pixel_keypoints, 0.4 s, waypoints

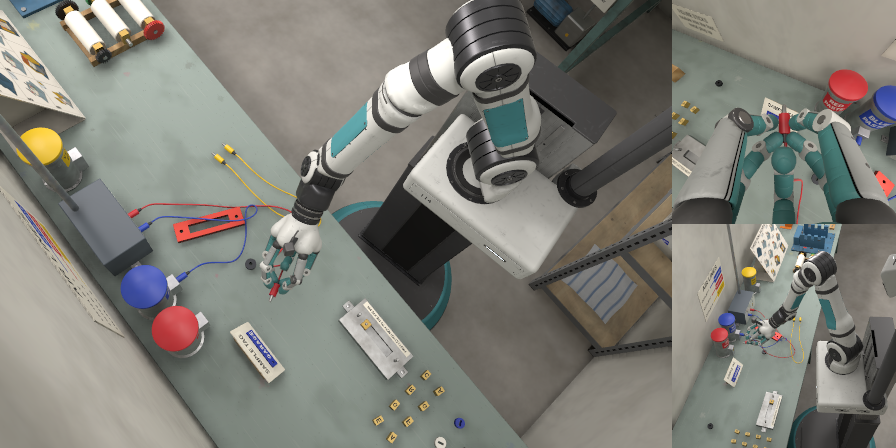R -117 117 1075, -37 86 34, -44 -49 76, 21, tips 0 -25 147, 23 -8 146, 8 6 144, 12 -17 93, -7 -5 144. Base. Camera 1323, 16 -33 -93

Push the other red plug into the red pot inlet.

R443541609414601613413589602t500500500i500500500m491493493r500500500l510505493 B500500500
